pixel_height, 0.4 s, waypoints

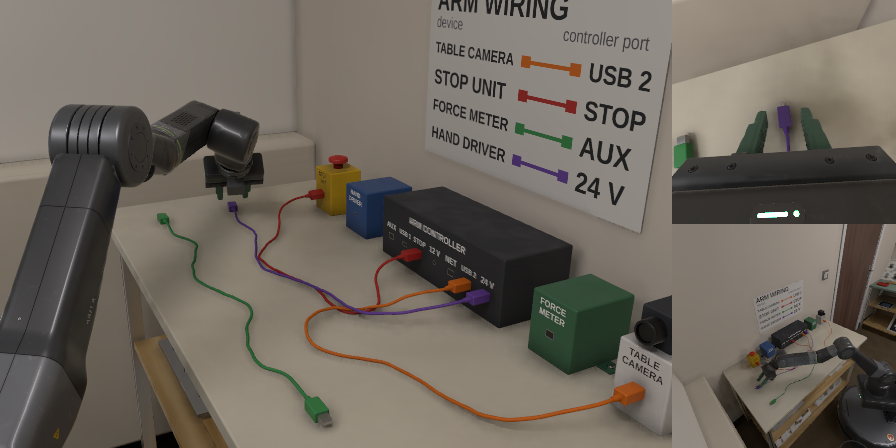R -212 429 1348, -16 69 71, 98 -1 22, 40. Base. Camera 473, 0 35 94, 100 0 0

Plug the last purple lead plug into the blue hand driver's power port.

R232202016500492501500 B500500500
